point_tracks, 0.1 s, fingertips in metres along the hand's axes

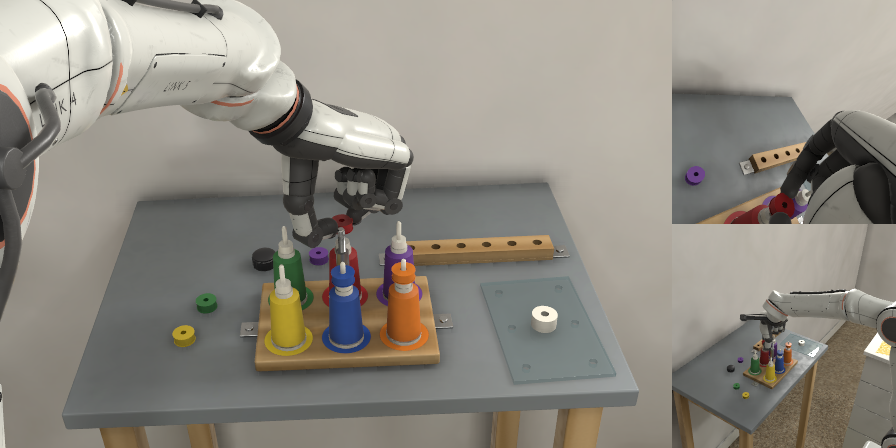R 11 8 920, 8 82 57, 77 -41 49, 7, tips 25 46 154, 25 85 156, 9 64 89, -14 61 79, -31 60 72. Camera 627, -5 -83 -55
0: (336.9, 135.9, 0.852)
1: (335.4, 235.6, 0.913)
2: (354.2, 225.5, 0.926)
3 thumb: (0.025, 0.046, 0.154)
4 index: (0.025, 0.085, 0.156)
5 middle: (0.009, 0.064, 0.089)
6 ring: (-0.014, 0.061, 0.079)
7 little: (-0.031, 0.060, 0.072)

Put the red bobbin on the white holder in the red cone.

0: (337.1, 140.2, 0.854)
1: (338.1, 237.9, 0.918)
2: (351.8, 230.5, 0.927)
3 thumb: (0.026, 0.052, 0.152)
4 index: (0.027, 0.079, 0.154)
5 middle: (0.009, 0.063, 0.089)
7 little: (-0.030, 0.059, 0.073)
